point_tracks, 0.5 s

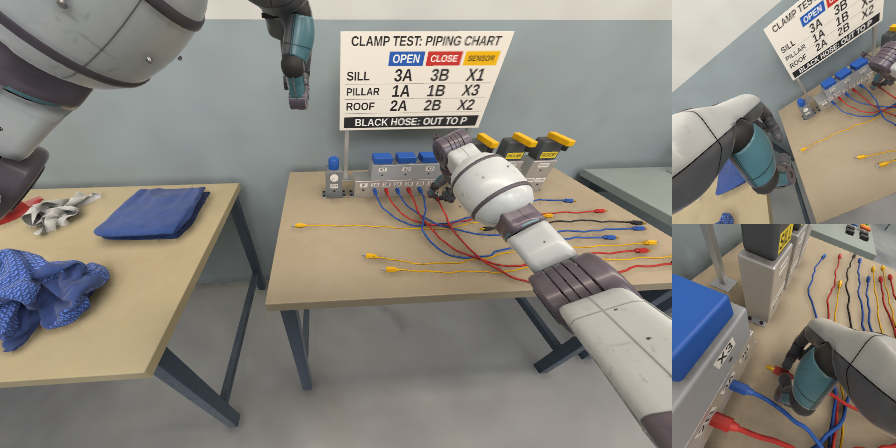R 383 -91 887, -29 56 77, 96 19 22, 1, tips 25 42 133, 28 70 136, 9 56 79. L -58 -196 390, 0 77 64, 7 64 -76, 13, tips 24 -34 133, 26 -81 135, 8 -55 93. Base. Head -4 40. Camera 530, 0 -77 -64
0: (458.1, 176.2, 0.794)
1: (433.7, 198.4, 0.884)
2: (438.4, 199.5, 0.889)
3: (0.025, 0.042, 0.133)
4: (0.028, 0.070, 0.136)
5: (0.009, 0.056, 0.079)
10: (291.7, 7.9, 0.313)
11: (299.8, 108.2, 0.378)
12: (300.6, 103.1, 0.403)
13: (0.024, -0.034, 0.133)
14: (0.026, -0.081, 0.135)
15: (0.008, -0.055, 0.093)
base: (0.000, 0.000, 0.000)
head: (-0.070, 0.699)

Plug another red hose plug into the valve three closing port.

0: (455.6, 172.9, 0.808)
1: (431.8, 195.1, 0.898)
2: (436.4, 196.2, 0.903)
3: (0.025, 0.045, 0.132)
4: (0.028, 0.066, 0.134)
10: (291.9, 7.8, 0.313)
11: (299.9, 108.2, 0.378)
12: (300.8, 103.0, 0.403)
13: (0.024, -0.034, 0.134)
